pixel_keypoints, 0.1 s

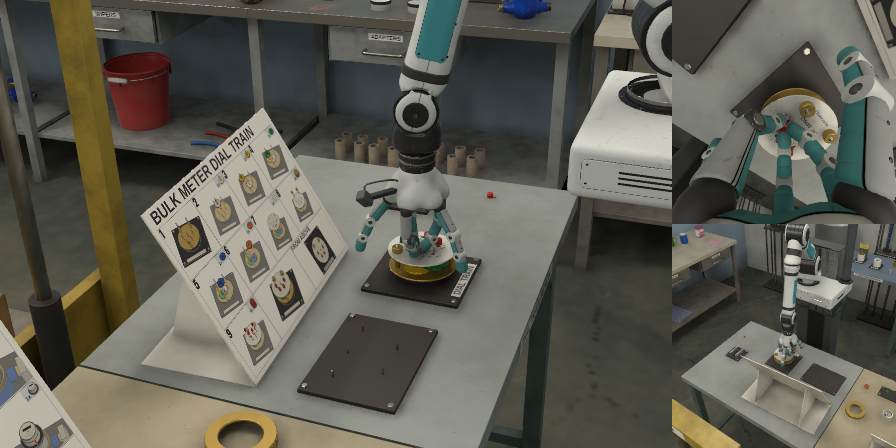R 135 39 1561, 4 88 47, 44 -44 78, 6, tips 0 -9 146, 90 -29 145, 6 9 145, -7 11 146, -89 -29 145. Base. Camera 852, -4 -88 -47

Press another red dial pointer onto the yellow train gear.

R579437500577537502582530499t500502499i500500500m499499499r502498499l499500500 B500500500
